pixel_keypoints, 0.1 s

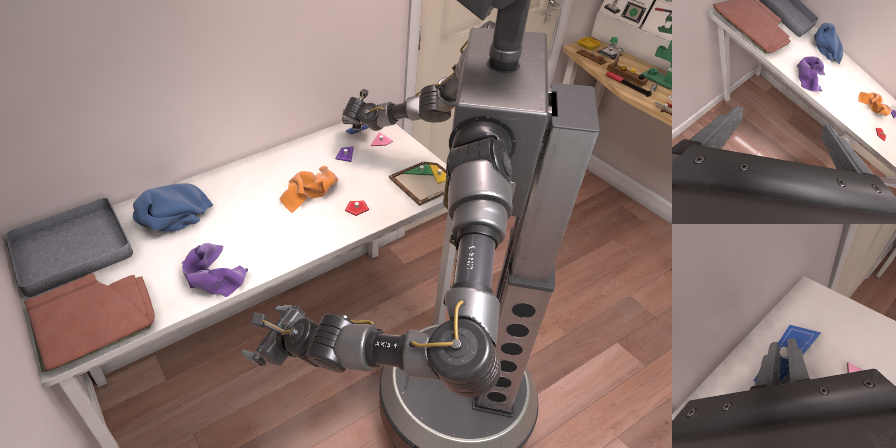R 92 -390 2208, 12 3 99, 99 8 -12, 12. L -156 236 1254, -52 7 85, 56 -72 40, 110. Base. Camera 1255, -3 -73 -68

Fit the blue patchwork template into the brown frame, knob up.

R520335496521345496526345497 L453668500 B500500500
